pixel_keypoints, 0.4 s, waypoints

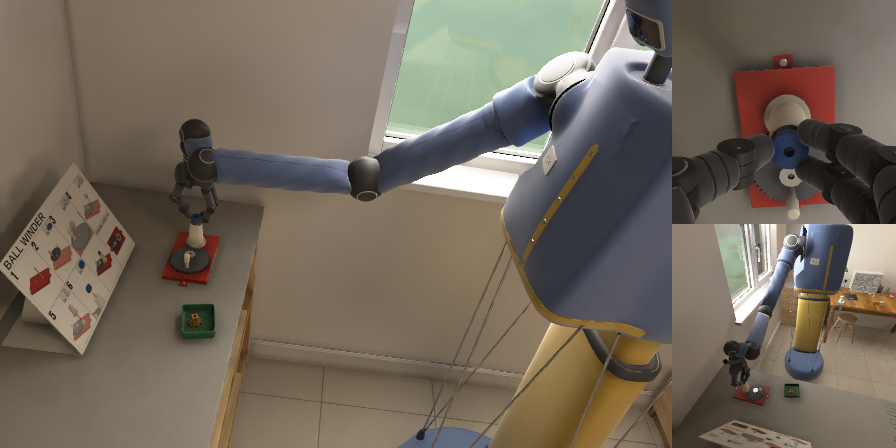R -402 -27 1756, -14 78 61, 97 22 -6, 16, tips 0 -19 176, 15 19 178, -15 20 178. Base. Camera 1237, 14 -78 -61

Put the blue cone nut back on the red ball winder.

R359432499355483499362485499t500517492i500485495m500484494 B500500500
